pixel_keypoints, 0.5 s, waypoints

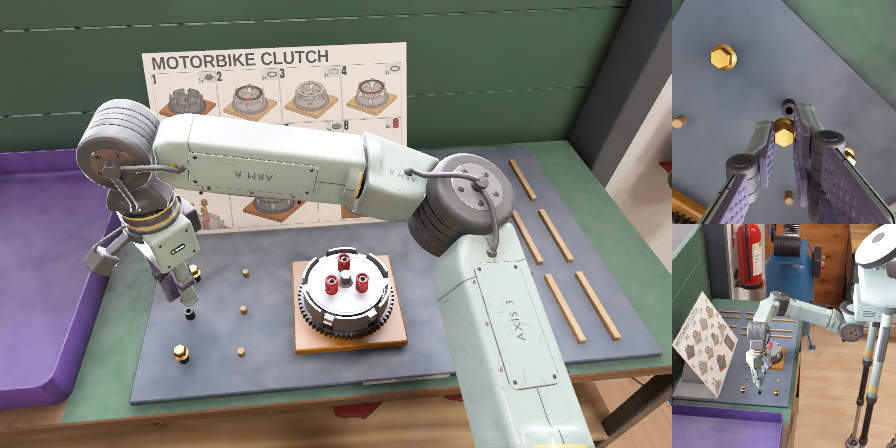R -213 92 619, 0 70 72, -72 -50 48, 13. Camera 590, 0 -69 -72

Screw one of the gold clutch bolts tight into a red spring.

R400463438426559464404563432
